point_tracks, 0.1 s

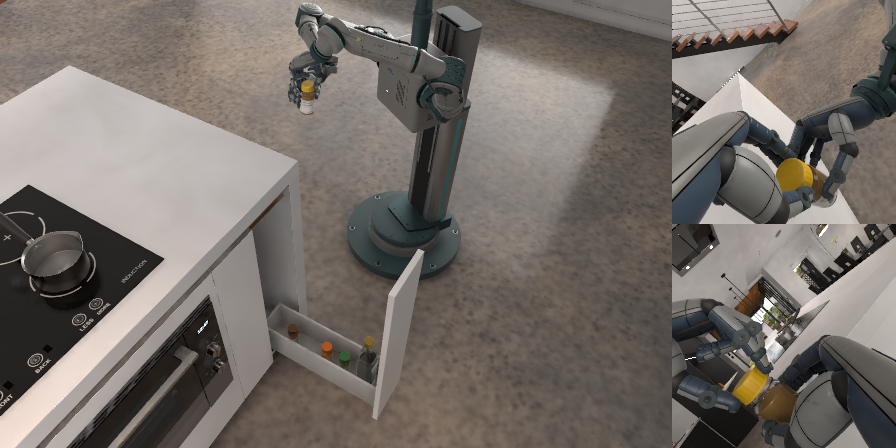R -92 -394 1695, 22 73 -64, -97 12 -20, 35, tips 14 19 122, 20 69 123, 5 69 123, -12 70 120, -27 66 108. L -89 -420 1659, 0 68 73, 87 36 -33, 30, tips 25 -23 122, 26 -68 123, 11 -67 122, -8 -28 64, -17 -31 57. Camera 2006, 1 -67 -74
0: (298.1, 73.4, 1.773)
1: (313.8, 94.4, 1.701)
2: (296.2, 95.8, 1.690)
3: (0.014, 0.019, 0.122)
4: (0.020, 0.069, 0.123)
5: (0.005, 0.069, 0.123)
6: (-0.012, 0.070, 0.120)
7: (-0.027, 0.066, 0.108)
10: (304.0, 47.1, 1.571)
11: (312.6, 85.9, 1.650)
12: (298.4, 81.3, 1.667)
13: (0.025, -0.023, 0.122)
14: (0.026, -0.068, 0.123)
15: (0.011, -0.067, 0.122)
16: (-0.008, -0.028, 0.064)
17: (-0.017, -0.031, 0.057)

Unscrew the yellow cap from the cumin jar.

0: (298.0, 73.1, 1.773)
1: (311.2, 94.3, 1.699)
2: (298.2, 95.3, 1.692)
3: (0.017, 0.061, 0.104)
4: (0.020, 0.046, 0.116)
5: (0.005, 0.055, 0.118)
6: (-0.012, 0.061, 0.118)
7: (-0.027, 0.065, 0.108)
10: (304.4, 47.1, 1.571)
11: (310.6, 85.0, 1.654)
12: (301.1, 82.2, 1.664)
13: (0.025, -0.062, 0.104)
14: (0.021, -0.045, 0.116)
15: (0.005, -0.047, 0.113)
16: (-0.009, -0.029, 0.062)
17: (-0.017, -0.031, 0.058)
